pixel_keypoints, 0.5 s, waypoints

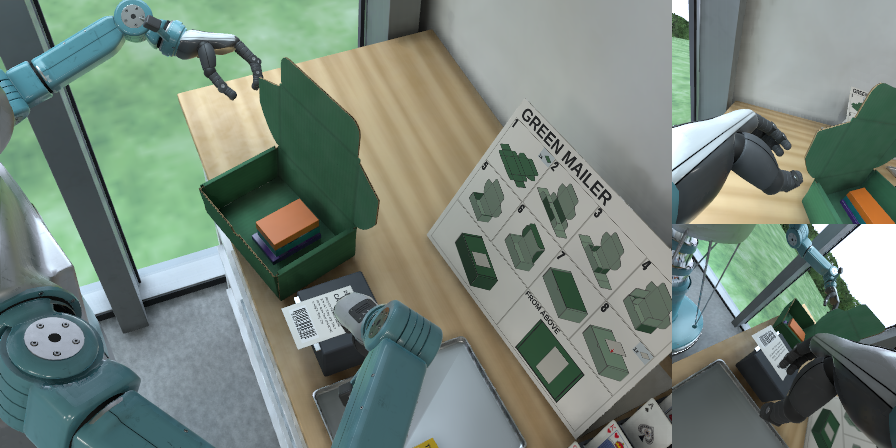R 41 169 1089, 16 53 83, -51 -68 53, 59, tips 15 10 124, 21 84 125, 4 84 125. L -166 -246 1382, 52 85 -4, -80 48 -36, 34, tips 15 -22 124, 21 -71 125, 4 -72 125. Base. Camera 1908, -1 -62 -79

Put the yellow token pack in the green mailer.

R559745466582827469553759469t500500500i501500500m500500500 L373210500393304499420284501t500500500m500500500 B500500500
